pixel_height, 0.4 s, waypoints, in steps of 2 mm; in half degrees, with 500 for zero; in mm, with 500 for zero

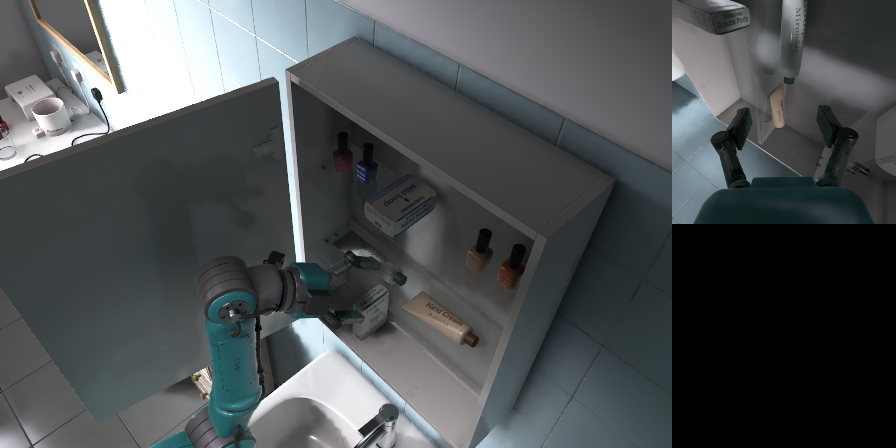R 36 753 556, 84 44 32, 27 -84 47, 82. Camera 2203, -1 73 68, 100 1 0

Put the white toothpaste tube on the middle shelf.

R331314727509501476514
